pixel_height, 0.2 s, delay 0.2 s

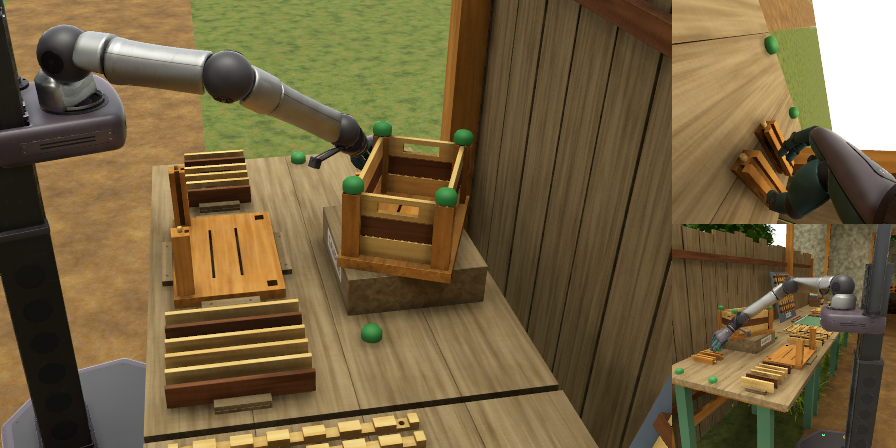R 105 909 1785, 56 82 10, -17 0 98, 49, tips 15 15 124, 24 78 126, 6 79 125, -10 40 66, -21 39 59. Base. Camera 977, 0 51 86, 100 -1 0

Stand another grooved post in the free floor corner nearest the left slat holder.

R379186036501499499499t500500500i500500500m500501500r500500500l500500500 B500500500
